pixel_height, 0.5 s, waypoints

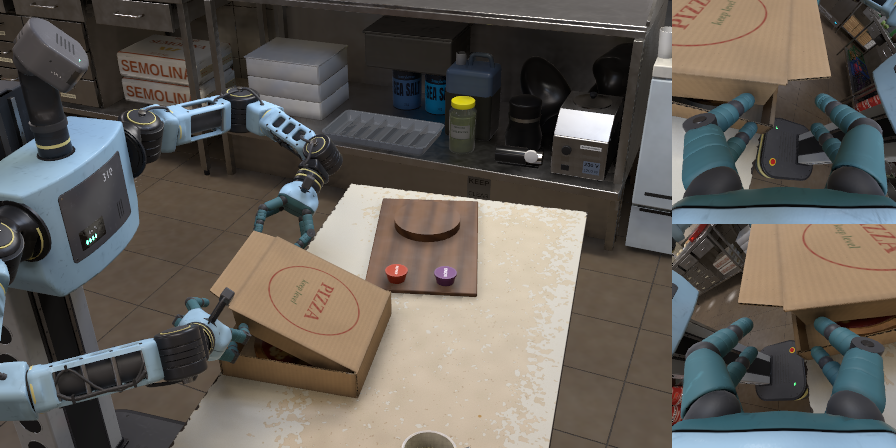R -245 836 1082, 7 47 88, 82 48 -32, 63, tips 19 -40 131, 19 39 131, -19 40 131, -19 -40 131. L -162 835 1340, -44 47 -76, -86 -48 20, 62, tips 19 40 131, 19 -38 131, -19 -40 131, -19 40 131. Base. Camera 961, -3 51 86, 100 5 0

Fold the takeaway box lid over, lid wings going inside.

R217323125499491535499t500500500i500499500m500500500r500500500 L273242125522509529498t500501499i500503501m500500500r500501500 B500500500
